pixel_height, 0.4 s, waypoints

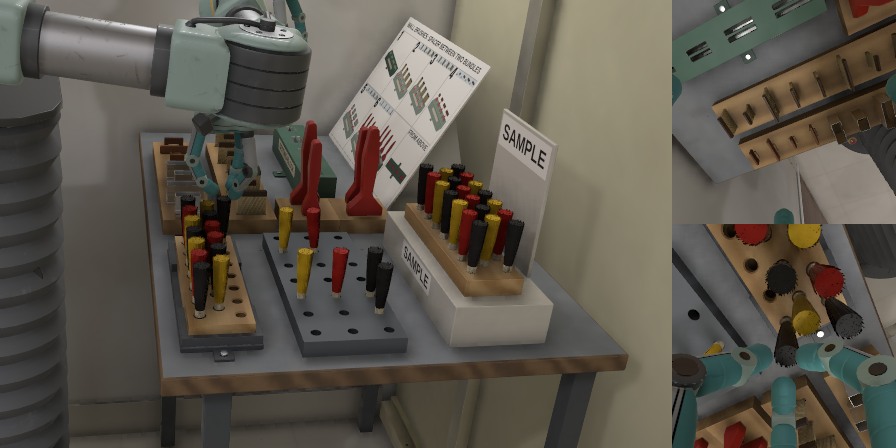R -110 439 1100, 0 100 0, -69 0 73, 19, tips 0 -18 145, 15 9 145, -15 8 145. L -83 309 1417, 0 100 0, 32 0 -95, 142, tips 0 82 147, 71 -41 147, -71 -41 147. Base. Camera 557, 4 40 92, 100 -10 0

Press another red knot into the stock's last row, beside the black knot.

R289173140500500500506t500497502i503501501m497502502 L268047248 B500500500
